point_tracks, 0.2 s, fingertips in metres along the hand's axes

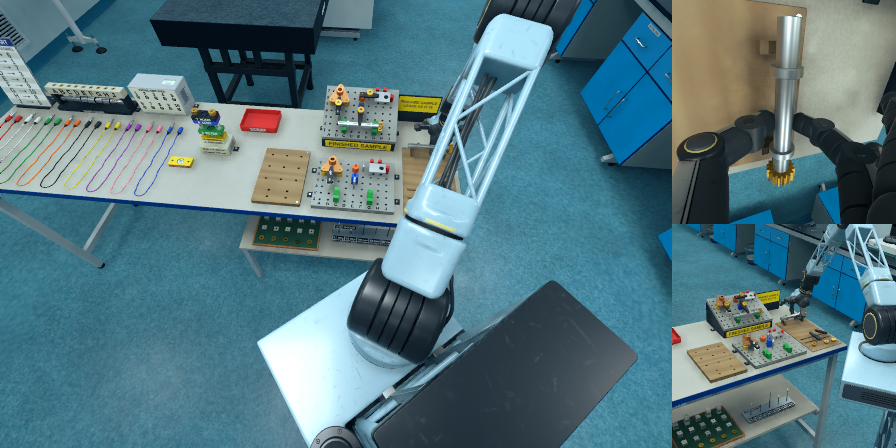R 381 -306 1166, 4 21 98, 9 -97 21, 13, tips 0 -20 175, 30 104 172, 0 17 178, -30 104 172. Camera 876, 0 -53 -85
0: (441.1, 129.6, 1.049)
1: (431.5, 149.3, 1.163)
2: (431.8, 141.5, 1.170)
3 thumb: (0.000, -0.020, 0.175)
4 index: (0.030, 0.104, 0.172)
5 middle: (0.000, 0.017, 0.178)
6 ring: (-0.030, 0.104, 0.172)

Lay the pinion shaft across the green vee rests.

0: (440.6, 122.7, 1.008)
1: (430.8, 142.2, 1.123)
2: (431.0, 137.4, 1.127)
3 thumb: (0.000, -0.001, 0.167)
4 index: (0.030, 0.099, 0.175)
5 middle: (0.000, -0.013, 0.163)
6 ring: (-0.030, 0.098, 0.175)
